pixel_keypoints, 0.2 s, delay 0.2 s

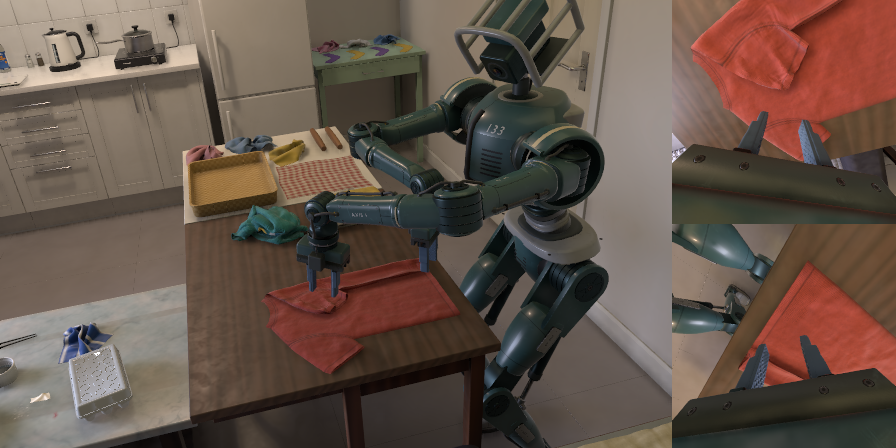R 227 91 1436, 9 87 48, -47 46 -75, 44. L -28 147 1347, 0 86 51, 92 20 -34, 44. Base. Camera 1656, -9 -87 -48

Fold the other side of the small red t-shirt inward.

R599500481601555482599574482 L490544473503617471481606475 B500500500
